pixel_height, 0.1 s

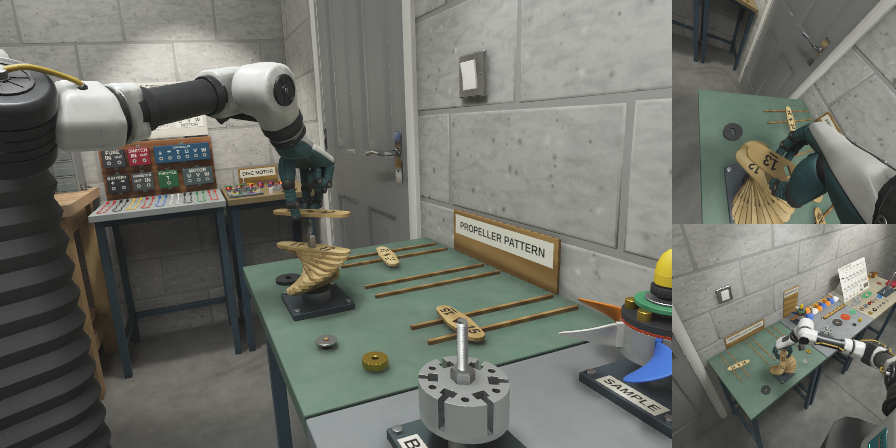R -68 146 766, -2 100 -1, 44 2 90, 30, tips 15 23 124, 24 67 126, 6 69 125, -10 42 56, -22 41 51. Base. Camera 322, -2 22 97, 100 7 0

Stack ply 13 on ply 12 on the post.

R301210173501498500485t502519495i499491498m500491497r499500500l501499501 B500500500
